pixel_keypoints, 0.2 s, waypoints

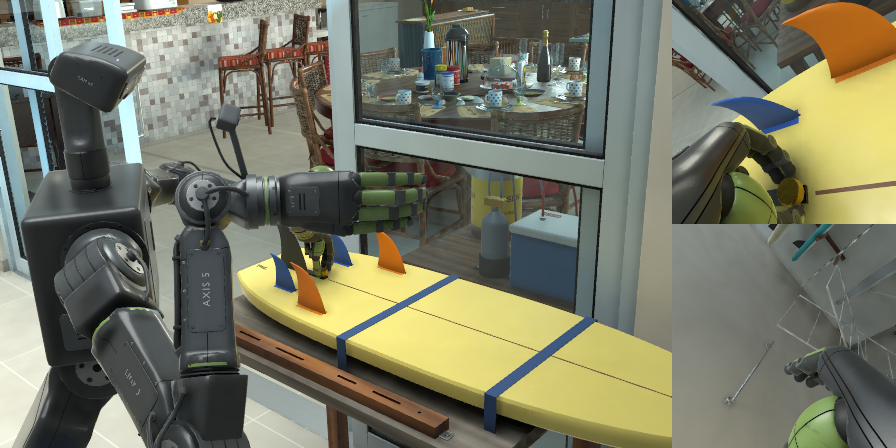R 58 -54 969, 73 -14 67, 68 11 -72, 96, tips 15 -12 123, 21 106 124, 4 106 125, -13 107 122, -28 104 102. L -36 119 2028, 5 94 32, -37 32 -87, 28, tips 15 -26 124, 23 -69 125, 6 -69 126, -10 -41 66, -21 -39 60. Base. Camera 1630, -5 -94 -33

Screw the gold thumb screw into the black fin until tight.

R474450500 L483502500487572498485560503t500502501i500499500m500500500r500500500l500500501 B500500500
